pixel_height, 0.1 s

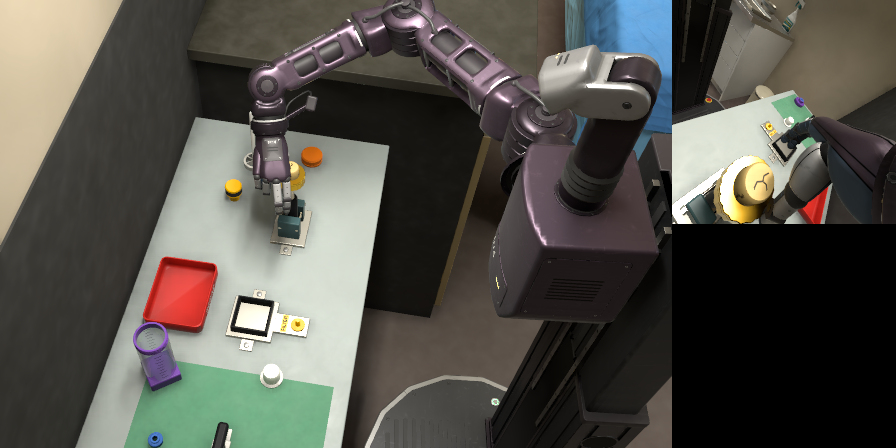R -55 1121 868, 0 100 0, 12 0 -99, 77, tips 5 -9 102, 20 81 105, 6 81 106, -8 34 55, -18 33 50. Base. Camera 1294, 3 81 58, 100 -4 0

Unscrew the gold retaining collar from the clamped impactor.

R283197174500507500487t508514503i500500500m500500500r500500500l500500499 B500500500
